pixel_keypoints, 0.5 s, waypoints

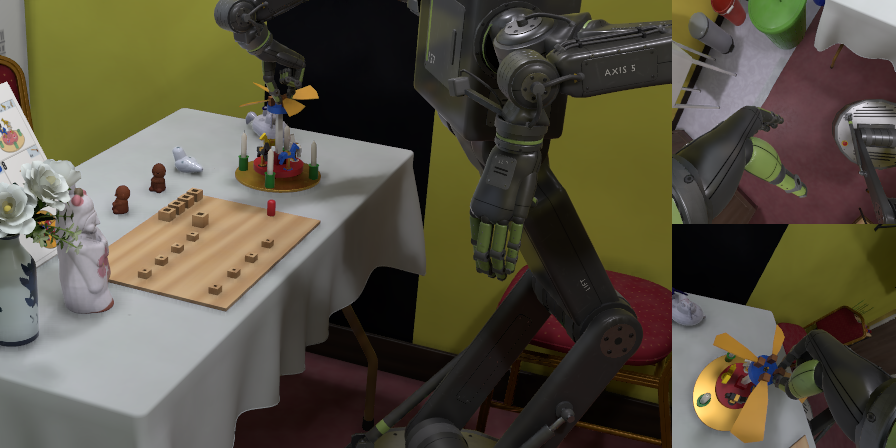R -107 -263 2316, 2 89 45, 87 -24 43, 0, tips 16 36 124, 16 57 125, 7 45 63, -10 43 56, -22 42 50. L 229 12 1492, 33 60 73, 58 -74 35, 96, tips 15 12 123, 21 -106 124, 4 -106 125, -13 -107 122, -28 -104 102. Base. Camera 1635, 6 -91 -41

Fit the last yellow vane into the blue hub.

R445227500444312500450310499t500517494i503483493m500500500r500500500l501499501 L649428500 B500500500
